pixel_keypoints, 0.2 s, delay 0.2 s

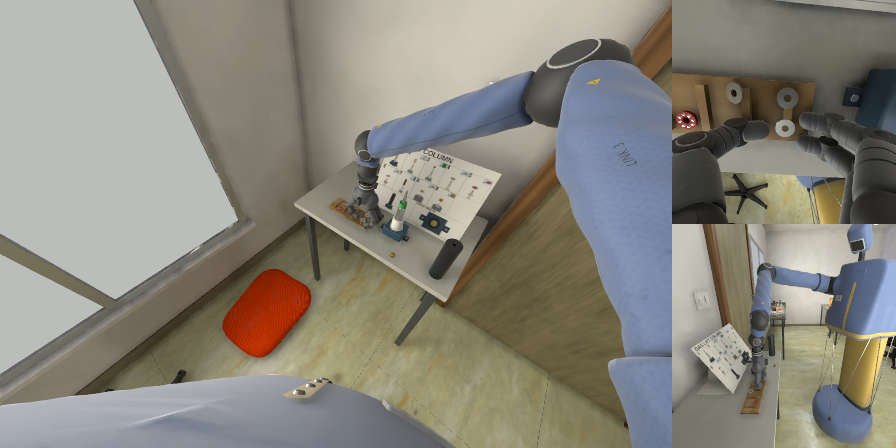R 112 -15 958, 1 67 74, 77 47 -43, 33, tips 0 -28 158, 15 27 160, -15 27 160. Base. Camera 717, 0 -67 -74

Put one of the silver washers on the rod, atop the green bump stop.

R528461498521489496529495501t500500501i500500500m500500500 B500500500
